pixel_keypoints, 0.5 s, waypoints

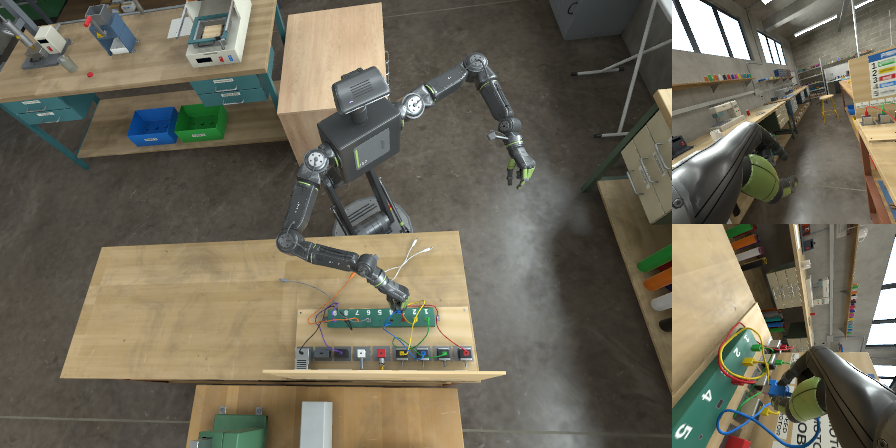R 229 313 1309, 11 91 39, 97 -2 -23, 4, tips 16 33 125, 16 59 126, 7 45 63, -10 43 56, -22 42 51. L 684 -153 1378, -4 89 46, -39 -44 81, 13, tips 15 -27 124, 15 -67 125, 6 -44 74, -10 -40 66, -21 -39 60. Base. Camera 1492, -15 -43 -89

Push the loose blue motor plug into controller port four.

R555587509555629504559630505t501515496i502485495r500500500l500500501 L685394500674438497679440504i499500500m500500499r500500499l500500500 B500500500
